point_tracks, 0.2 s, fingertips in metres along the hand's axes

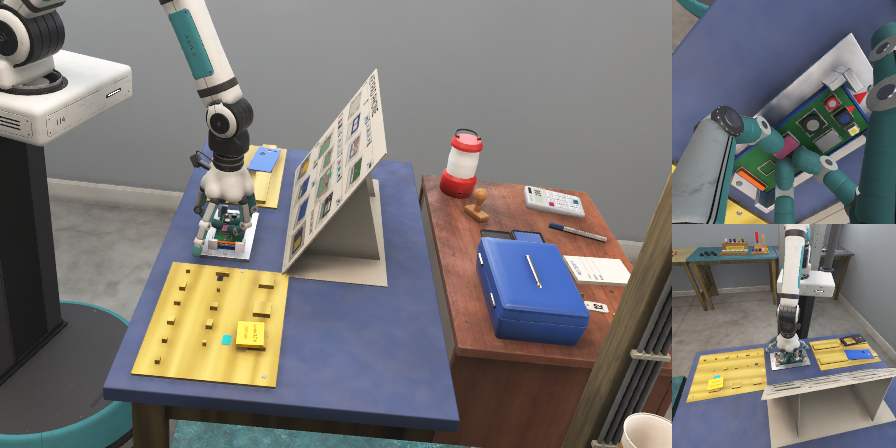R -226 10 1445, -11 84 53, 99 15 -3, 14, tips 0 -14 133, 104 -34 137, 9 12 132, -8 12 132, -103 -33 137. Base. Camera 786, 12 -85 -51
0: (226.9, 177.1, 1.382)
1: (217.2, 226.8, 1.446)
2: (233.2, 229.3, 1.445)
3 thumb: (0.000, -0.014, 0.133)
4 index: (0.104, -0.034, 0.137)
5 middle: (0.009, 0.012, 0.132)
6 ring: (-0.008, 0.012, 0.132)
7 little: (-0.103, -0.033, 0.137)
base: (0.000, 0.000, 0.000)

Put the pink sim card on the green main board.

0: (226.3, 178.4, 1.381)
1: (217.9, 227.6, 1.447)
2: (232.2, 230.1, 1.445)
3 thumb: (0.000, -0.012, 0.130)
4 index: (0.103, -0.034, 0.137)
5 middle: (0.007, 0.010, 0.131)
6 ring: (-0.008, 0.012, 0.131)
7 little: (-0.104, -0.034, 0.137)
